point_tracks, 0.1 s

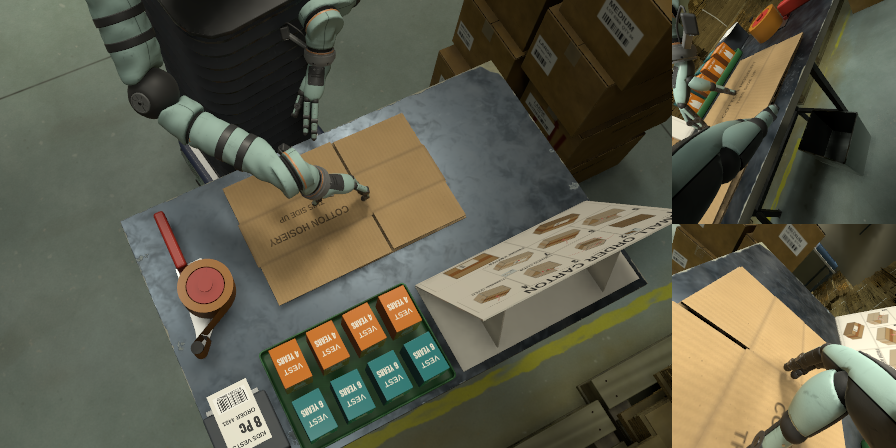R 6 -54 1377, -2 38 93, 98 -18 9, 81, tips 13 -10 103, 18 89 104, 3 90 105. L -52 -268 1478, -2 29 96, 6 -95 29, 23, tips 47 -87 63, 22 -118 84, 3 -128 86. Base. Camera 2092, 2 -37 -93
0: (339.7, 170.8, 1.266)
1: (314.2, 201.1, 1.372)
2: (361.8, 192.5, 1.382)
3: (0.013, -0.010, 0.103)
4: (0.018, 0.089, 0.104)
5: (0.003, 0.090, 0.105)
10: (310.9, 75.4, 1.364)
11: (312.3, 93.8, 1.485)
12: (310.9, 111.5, 1.472)
13: (0.047, -0.087, 0.063)
14: (0.022, -0.118, 0.084)
15: (0.003, -0.128, 0.086)
base: (0.000, 0.000, 0.000)

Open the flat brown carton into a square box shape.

0: (339.6, 173.2, 1.276)
1: (314.4, 203.1, 1.382)
2: (361.6, 194.6, 1.392)
10: (311.2, 78.1, 1.367)
11: (312.5, 96.3, 1.489)
12: (311.1, 113.9, 1.476)
13: (0.046, -0.087, 0.063)
14: (0.023, -0.120, 0.082)
